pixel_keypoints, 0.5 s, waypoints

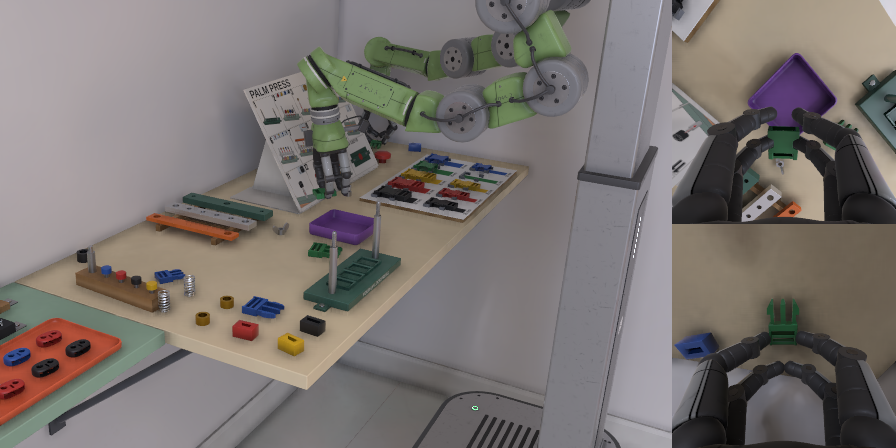R 122 -253 2345, 0 86 51, -98 -11 19, 25, tips 18 -21 146, 18 20 146, -18 7 141, -18 -7 142. L -4 -76 1705, 11 91 40, 28 36 -89, 16, tips 18 16 147, 18 -16 147, -18 -17 147, -18 16 146. Base. Camera 657, 4 -93 -37

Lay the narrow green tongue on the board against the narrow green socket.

R547290449552353447543350450t500513495i500481493m500496499r500504499 L520344566528424564522415566t500500500i500500500m500507497r500494498 B500500500
